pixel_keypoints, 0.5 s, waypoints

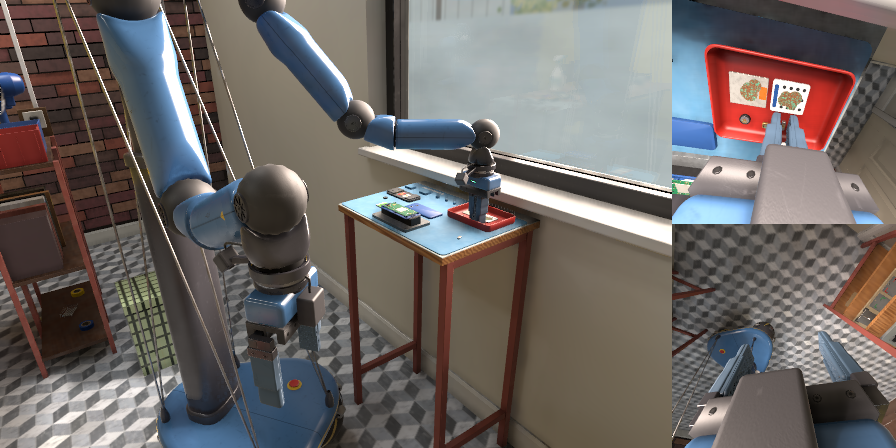R -55 179 568, 6 92 39, -38 38 -84, 94. L 376 -16 1199, 6 92 40, 52 31 -79, 12. Base. Camera 495, -6 -92 -39

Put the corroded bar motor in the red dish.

R445587500 L642416494646484492634478497 B500500500
